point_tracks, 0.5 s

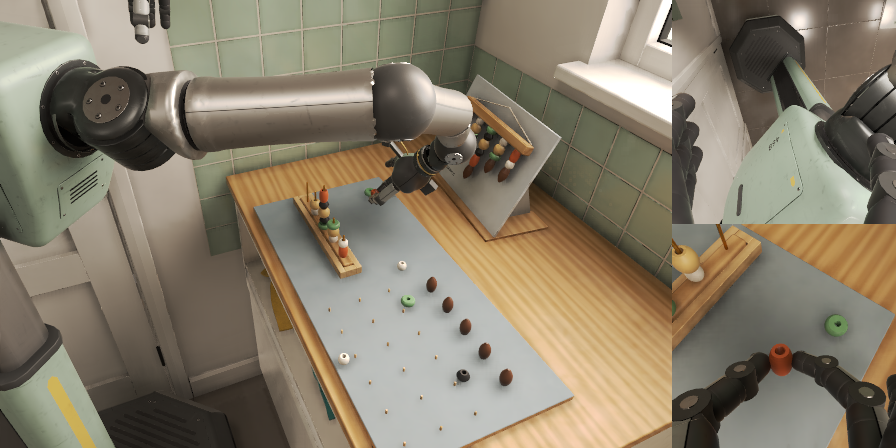R 95 -68 1130, -55 35 76, 48 -61 62, 14, tips 0 -19 145, 23 88 139, 0 13 146, -23 88 140. L -284 -299 764, -11 88 46, 23 47 -85, 126, tips 0 76 145, 23 -74 147, 0 -74 147, -23 -74 147. Camera 728, 1 -78 -63
0: (413.9, 169.0, 1.038)
1: (374.5, 196.7, 1.119)
2: (381.2, 187.7, 1.141)
3: (0.000, -0.019, 0.145)
4: (0.023, 0.088, 0.139)
5: (0.000, 0.013, 0.146)
6: (-0.023, 0.088, 0.140)
10: (140.2, -69.0, 0.709)
11: (140.9, 30.3, 0.702)
12: (149.2, 16.5, 0.826)
13: (0.000, 0.076, 0.145)
14: (0.023, -0.074, 0.147)
15: (0.000, -0.074, 0.147)
16: (-0.023, -0.074, 0.147)

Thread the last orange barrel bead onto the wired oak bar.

0: (411.9, 195.1, 1.040)
1: (373.8, 201.9, 1.137)
2: (380.2, 197.5, 1.147)
3: (0.000, -0.014, 0.143)
4: (0.023, 0.082, 0.143)
5: (0.000, 0.005, 0.143)
6: (-0.023, 0.083, 0.142)
10: (140.1, -68.9, 0.709)
11: (140.8, 30.3, 0.702)
12: (149.2, 16.5, 0.826)
